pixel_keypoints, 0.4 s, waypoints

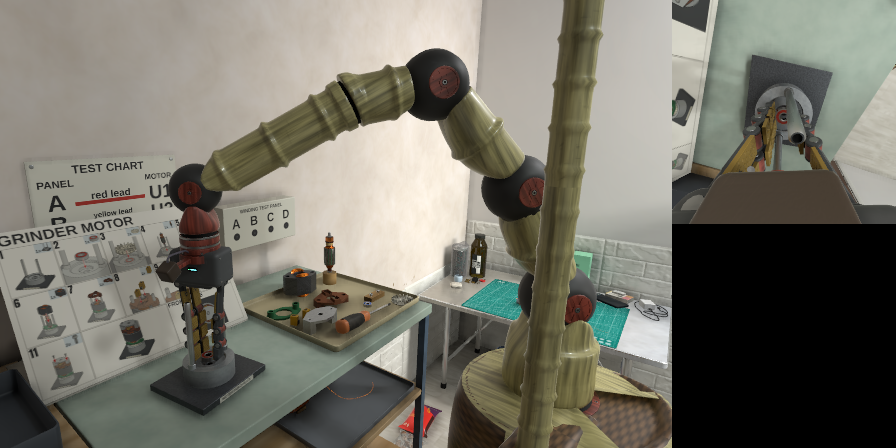R -224 214 729, 0 97 23, 96 6 -27, 24. Camera 440, 0 -97 -22

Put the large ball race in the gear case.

R367587501364680500382686502
